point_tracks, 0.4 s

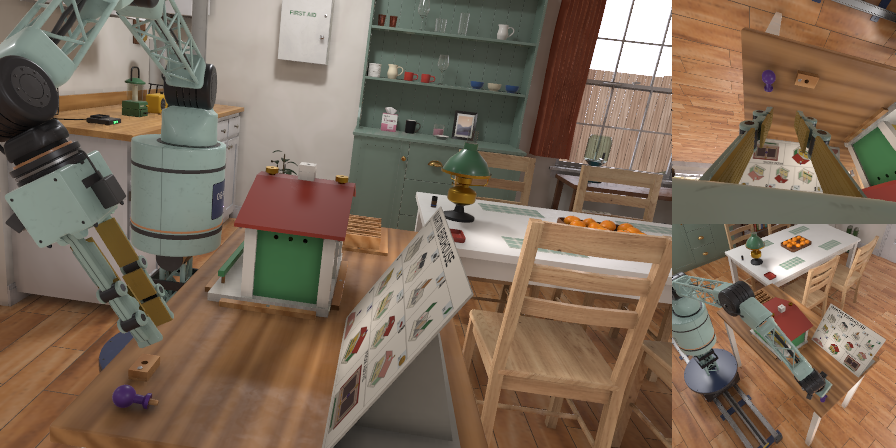R -267 136 764, 41 86 32, -1 -35 94, 44. Base. Camera 496, 11 -95 -28
0: (103.3, 247.8, 0.726)
1: (141.5, 330.0, 0.734)
2: (155.8, 306.9, 0.795)
base: (0.000, 0.000, 0.000)

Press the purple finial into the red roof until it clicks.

0: (51.0, 286.6, 0.711)
1: (92.8, 369.8, 0.710)
2: (112.3, 345.3, 0.772)
